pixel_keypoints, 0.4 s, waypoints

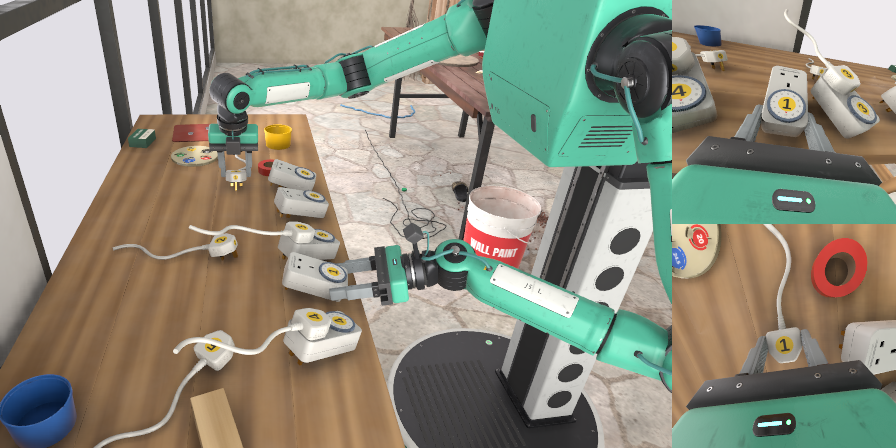R -246 -130 1224, -8 74 66, 99 -2 14, 49. L 2 102 888, -99 14 9, 0 -52 85, 60. Base. Camera 572, 5 -85 -52

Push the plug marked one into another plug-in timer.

R397346485387409491412409490 L566569502500567495501602504
